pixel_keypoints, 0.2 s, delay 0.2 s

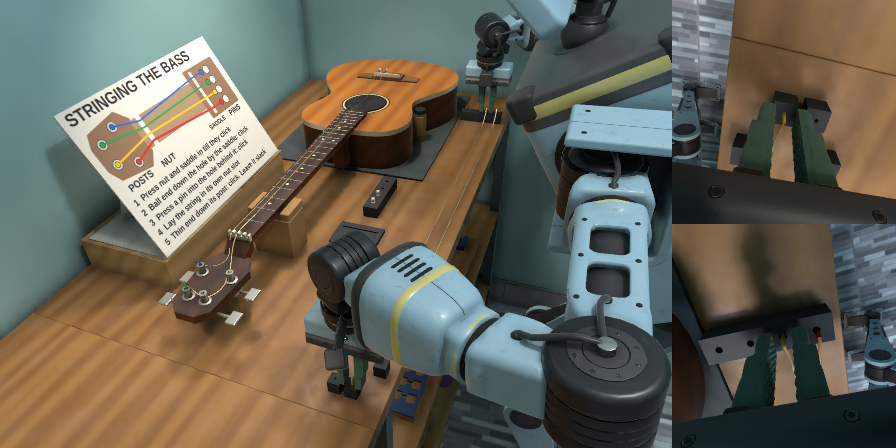R 408 -316 1476, 11 78 62, 91 17 -37, 15. L 23 221 791, 6 82 57, -91 -19 36, 16. Base. Camera 676, -8 -81 -59

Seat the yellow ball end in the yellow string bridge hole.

R651261500645324498652325502 L511637500509722496521728503
